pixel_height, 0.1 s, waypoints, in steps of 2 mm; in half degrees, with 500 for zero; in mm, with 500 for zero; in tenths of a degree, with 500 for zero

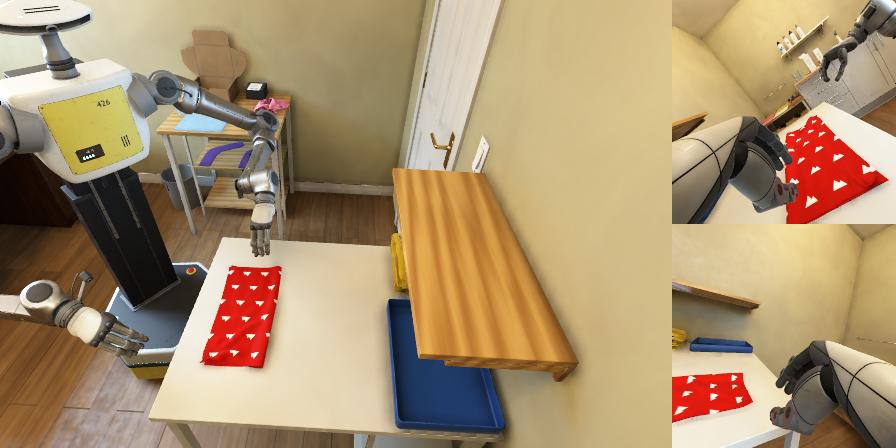R -460 809 480, 66 75 8, 61 -47 -64, 26, tips 15 29 134, 25 72 135, 7 72 136, -11 73 131. L -216 823 813, 3 91 -41, -6 41 91, 26, tips 15 -30 134, 25 -71 135, 6 -72 135, -11 -72 131. Base. Camera 1697, 2 65 76, 100 -4 0

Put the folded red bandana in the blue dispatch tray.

R138338443500500500501t500500500i500500500 L259249437499499500500t500500500i500500501m500500500r500501500 B501551455
